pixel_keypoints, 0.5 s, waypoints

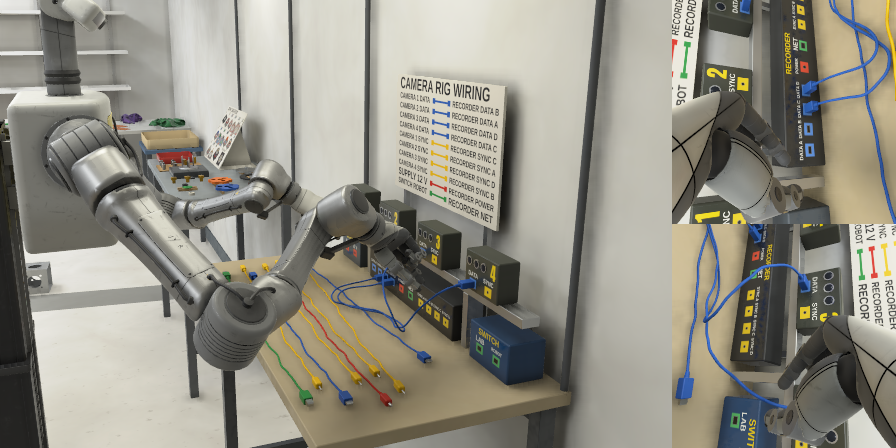R 161 114 1376, 62 78 4, 28 -27 92, 13, tips 15 30 134, 16 71 135, 7 47 80, -11 44 71. L -17 28 1846, 34 59 73, -86 -11 49, 12, tips 15 -31 134, 17 -72 136, 7 -47 80, -11 -44 71. Base. Camera 652, 0 -96 -27

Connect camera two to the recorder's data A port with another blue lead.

R541530544563609522573603516t499500500i500500500m500500500r500500500 L469458564465497563478495572t500501501i500500500m500500500r500500499 B500500500
